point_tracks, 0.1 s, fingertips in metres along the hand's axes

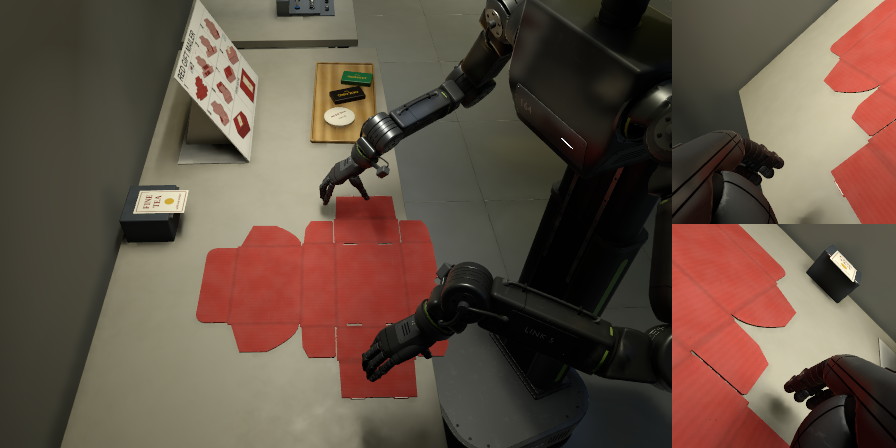R 23 -61 1370, 10 69 72, -100 8 6, 81, tips 13 -10 103, 18 89 104, 3 90 105, -11 90 102, -24 88 86. L 103 223 944, 7 69 72, 99 -14 4, 81, tips 13 10 103, 18 -89 104, 3 -90 105, -11 -90 102, -24 -88 86. Base. Camera 991, 1 -70 -72
0: (340.3, 159.0, 1.284)
1: (365.7, 195.8, 1.367)
2: (323.9, 199.2, 1.373)
3 thumb: (0.013, -0.010, 0.103)
4 index: (0.018, 0.089, 0.104)
5 middle: (0.003, 0.090, 0.105)
6 ring: (-0.011, 0.090, 0.102)
7 little: (-0.024, 0.088, 0.086)
10: (397.5, 316.5, 0.857)
11: (427.0, 353.0, 0.946)
12: (367.1, 362.3, 0.942)
13 thumb: (0.013, 0.010, 0.103)
14 index: (0.018, -0.089, 0.104)
15 middle: (0.003, -0.090, 0.105)
16 ring: (-0.011, -0.090, 0.102)
17 little: (-0.024, -0.088, 0.086)
base: (0.000, 0.000, 0.000)

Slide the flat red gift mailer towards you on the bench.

0: (340.3, 159.1, 1.284)
1: (365.7, 195.8, 1.367)
2: (324.0, 199.3, 1.373)
10: (370.3, 319.6, 0.920)
11: (401.3, 355.0, 1.006)
12: (344.6, 361.4, 1.006)
